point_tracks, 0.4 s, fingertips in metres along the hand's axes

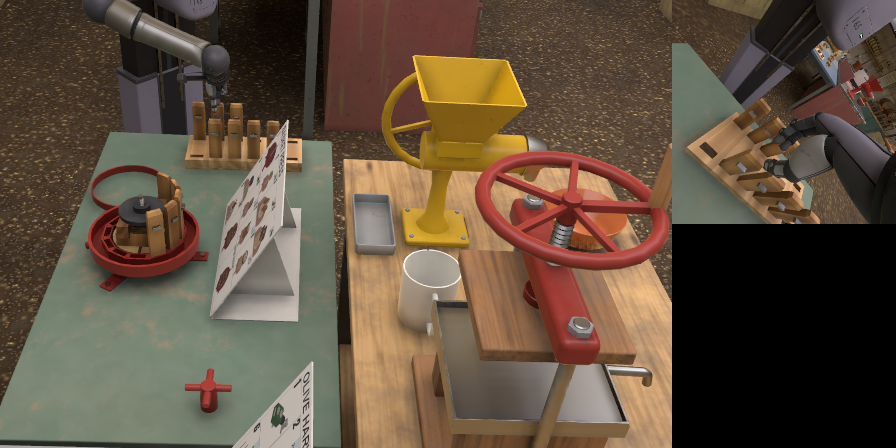R -320 -315 2095, -6 79 60, -6 -61 79, 22, tips 13 22 105, 20 56 105, 6 57 105, -8 34 55. Base. Camera 1225, 6 -79 -60
0: (212.4, 62.0, 2.022)
1: (213.3, 107.6, 2.078)
2: (214.4, 99.9, 2.111)
3 thumb: (0.013, 0.022, 0.105)
4 index: (0.020, 0.056, 0.105)
5 middle: (0.006, 0.057, 0.105)
6 ring: (-0.008, 0.034, 0.055)
base: (0.000, 0.000, 0.000)

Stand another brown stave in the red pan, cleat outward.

0: (213.9, 63.5, 2.021)
1: (214.6, 108.9, 2.077)
2: (215.6, 101.1, 2.110)
5 middle: (0.006, 0.056, 0.105)
base: (-0.001, 0.001, -0.003)
